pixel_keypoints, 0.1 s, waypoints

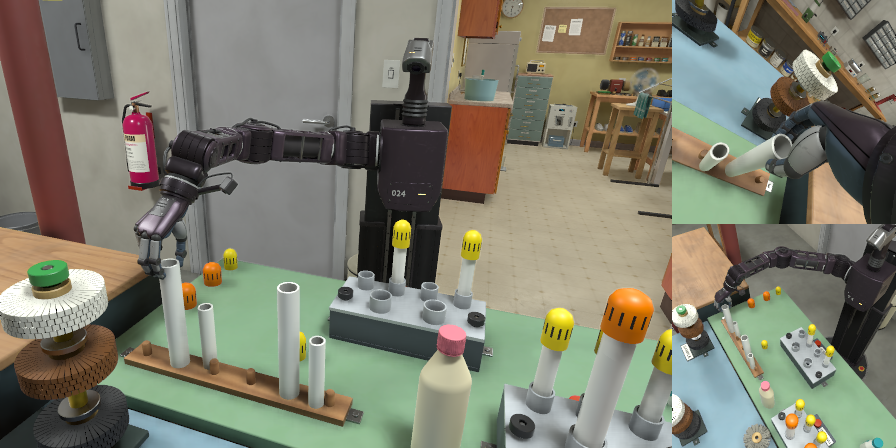R -282 72 749, -3 93 37, -45 31 -84, 31, tips 13 15 105, 20 59 105, 5 58 106, -8 34 55, -18 33 50. Base. Camera 1451, 3 -93 -37

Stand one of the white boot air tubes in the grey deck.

R324451494339548486324559505t501520495i499491498m500493497r499500498l500500498 B500500500
